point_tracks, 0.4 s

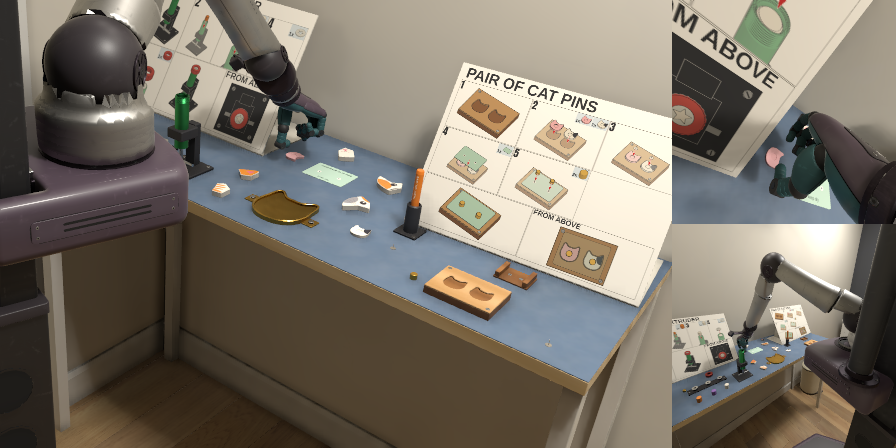R -81 -157 1663, -9 87 49, 65 -32 69, 23, tips 16 21 106, 17 73 107, 6 44 75, -10 40 66, -22 39 60. Base. Camera 675, 11 -88 -47
0: (298.8, 88.5, 1.604)
1: (287.7, 147.7, 1.649)
2: (302.1, 142.2, 1.678)
3: (0.016, 0.021, 0.106)
4: (0.017, 0.073, 0.107)
5: (0.006, 0.044, 0.075)
6: (-0.010, 0.040, 0.066)
7: (-0.022, 0.039, 0.060)
base: (0.000, 0.000, 0.000)

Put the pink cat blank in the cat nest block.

0: (297.1, 102.3, 1.617)
1: (286.1, 160.6, 1.662)
2: (300.5, 154.9, 1.691)
3: (0.016, 0.020, 0.106)
7: (-0.021, 0.040, 0.060)
